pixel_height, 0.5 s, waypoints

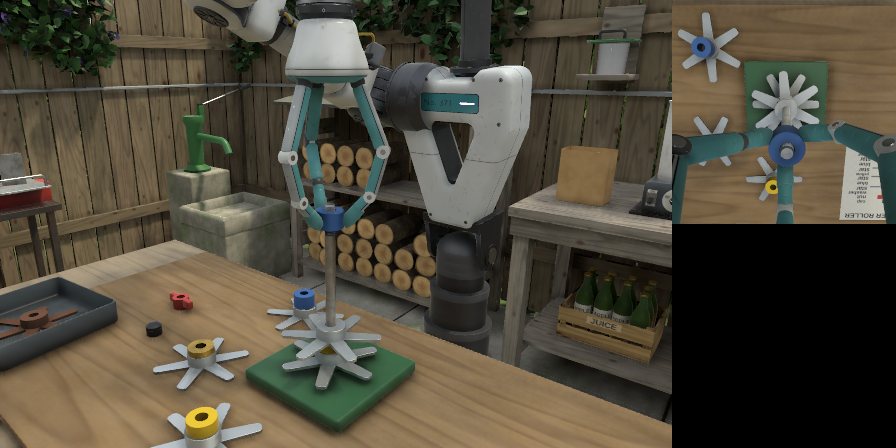R -10 157 540, 0 100 0, 33 0 -94, 25, tips 0 -17 199, 18 10 199, -15 10 199. Base. Camera 376, 0 29 96, 100 1 0

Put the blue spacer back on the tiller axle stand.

R327264160500500500485t501511497i480490492m517492494 B500500500
